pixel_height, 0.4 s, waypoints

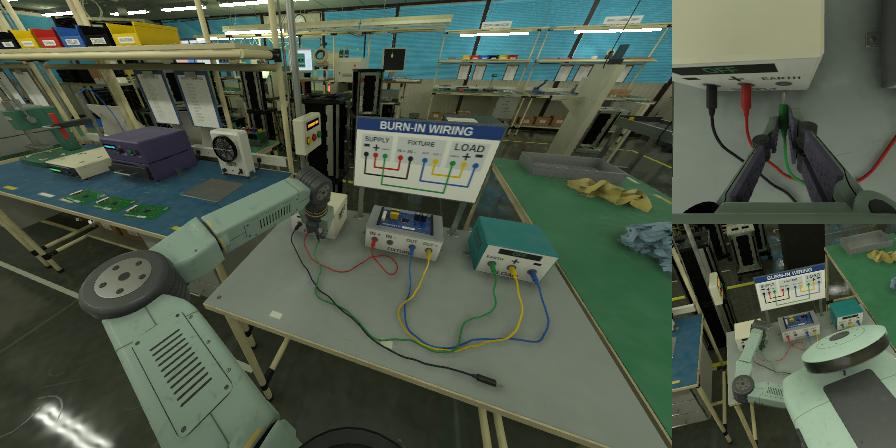R -53 463 578, 1 93 37, 94 12 -32, 12. Base. Camera 519, 0 58 81, 100 0 0

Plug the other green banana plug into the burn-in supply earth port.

R320233057497499501488
